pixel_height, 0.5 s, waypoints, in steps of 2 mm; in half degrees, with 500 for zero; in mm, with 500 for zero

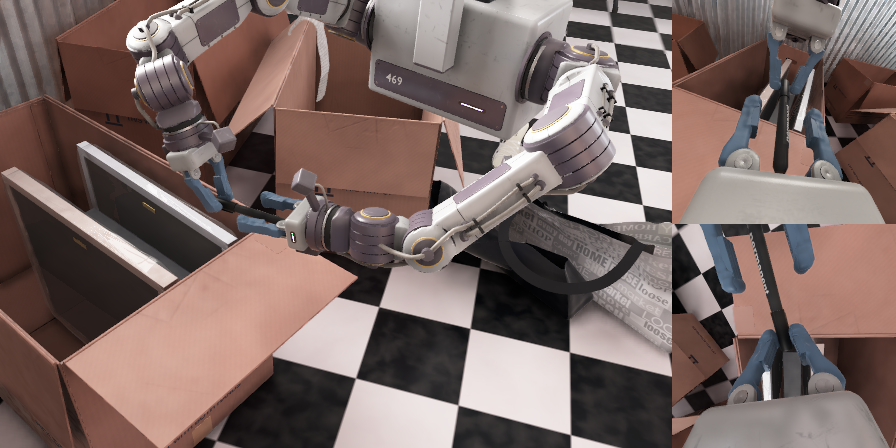R -152 534 718, 35 92 -18, -44 0 -90, 13. L -89 533 686, -89 14 43, 44 0 90, 48. Camera 1106, 2 63 78, 100 -4 0

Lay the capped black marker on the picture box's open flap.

R227238249501499502487 L287209295482500462524
